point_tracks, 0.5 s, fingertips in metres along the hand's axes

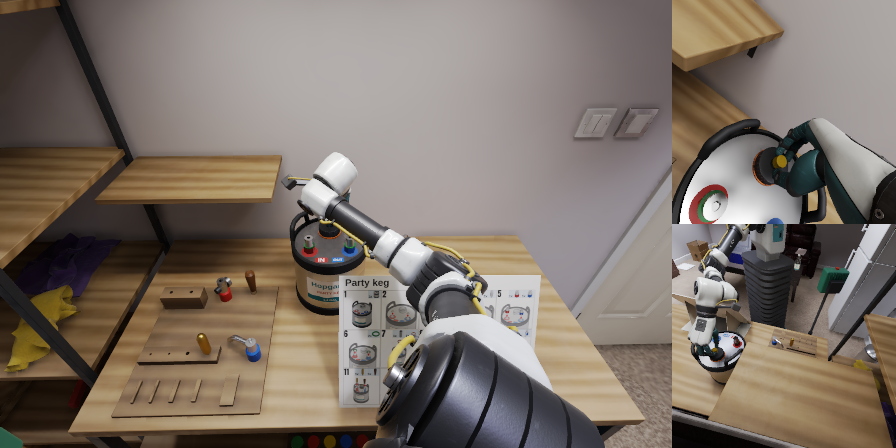R -17 -13 881, 1 79 62, -4 -62 79, 17, tips 14 31 124, 24 63 125, 5 62 124, -10 43 56, -22 41 51. Base. Head -56 38. Camera 772, 0 -79 -62
0: (327.6, 179.3, 0.807)
1: (328.8, 222.3, 0.866)
2: (328.5, 214.1, 0.895)
3 thumb: (0.014, 0.031, 0.124)
4 index: (0.024, 0.063, 0.125)
5 middle: (0.005, 0.062, 0.124)
6 ring: (-0.010, 0.043, 0.056)
7 little: (-0.022, 0.041, 0.051)
base: (0.000, 0.000, 0.000)
head: (-0.979, 0.663)

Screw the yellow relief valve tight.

0: (327.6, 178.5, 0.806)
1: (333.8, 220.2, 0.870)
2: (323.3, 214.9, 0.889)
3 thumb: (0.014, 0.030, 0.124)
5 middle: (0.006, 0.062, 0.124)
6 ring: (-0.010, 0.042, 0.058)
7 little: (-0.022, 0.040, 0.052)
